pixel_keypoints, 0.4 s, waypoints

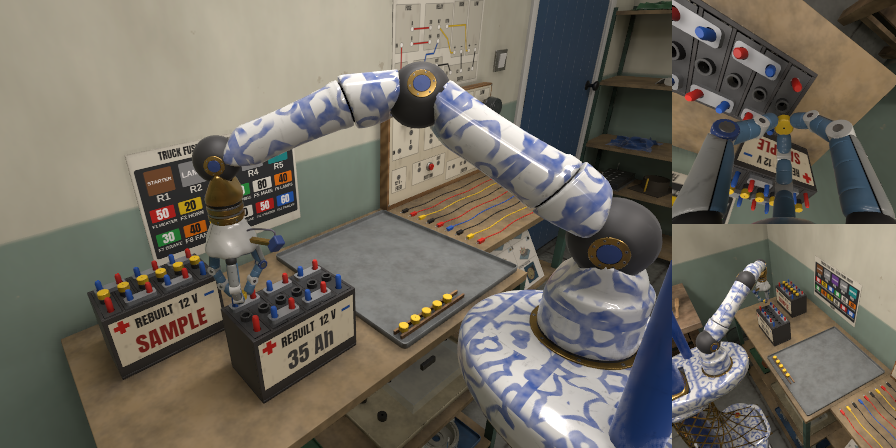R -176 124 768, 4 90 44, -78 31 -55, 17, tips 0 -16 145, 14 8 145, -14 8 146. Base. Camera 666, -4 -89 -45

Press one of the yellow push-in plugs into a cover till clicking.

R397525511412604507400612517t500512494i483491490m515489491 B500500500
